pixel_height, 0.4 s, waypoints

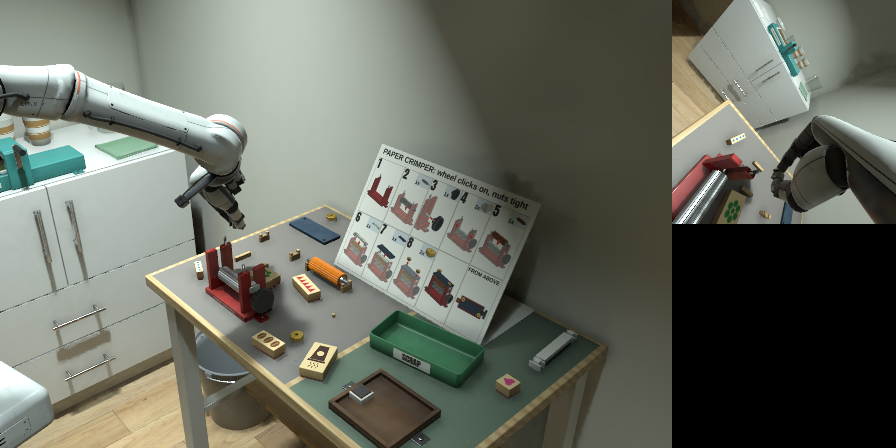R -223 677 1296, 33 90 29, -63 -2 78, 2, tips 21 49 176, 23 82 178, 9 63 90, -14 60 80, -31 59 72. Base. Camera 831, 0 47 88, 100 0 0

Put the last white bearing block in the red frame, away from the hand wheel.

R214227157499495502498t503511497i500490497m500501499r500500500l501500500 B500501500
